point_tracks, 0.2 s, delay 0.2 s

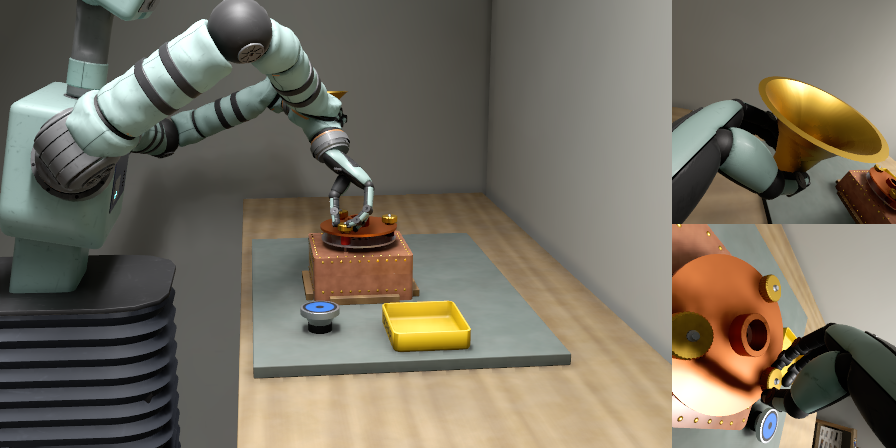R 15 -3 1550, -24 95 -18, 92 17 -34, 16, tips 13 25 104, 19 56 105, 2 50 103. L -22 -211 1979, 9 53 -84, -100 3 -8, 29, tips 12 -18 104, 20 -59 105, 5 -60 105. Base. Camera 1363, -1 -97 -25
0: (362.1, 151.3, 1.571)
1: (334.4, 219.3, 1.556)
2: (354.8, 223.0, 1.544)
3: (0.013, 0.025, 0.104)
4: (0.019, 0.056, 0.105)
5: (0.002, 0.050, 0.103)
10: (320.0, 96.1, 2.080)
11: (312.6, 120.9, 1.977)
12: (336.1, 120.3, 1.981)
13: (0.012, -0.018, 0.104)
14: (0.020, -0.059, 0.105)
15: (0.005, -0.060, 0.105)
base: (0.000, 0.000, 0.000)

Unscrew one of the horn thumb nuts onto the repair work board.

0: (357.8, 153.8, 1.577)
1: (338.4, 223.0, 1.554)
2: (350.5, 224.8, 1.550)
3: (0.019, 0.066, 0.079)
4: (0.017, 0.030, 0.094)
5: (0.004, 0.032, 0.093)
10: (320.4, 96.0, 2.080)
11: (316.7, 120.8, 1.978)
12: (332.9, 120.4, 1.981)
13: (0.013, -0.031, 0.101)
14: (0.019, -0.053, 0.104)
15: (0.005, -0.053, 0.102)
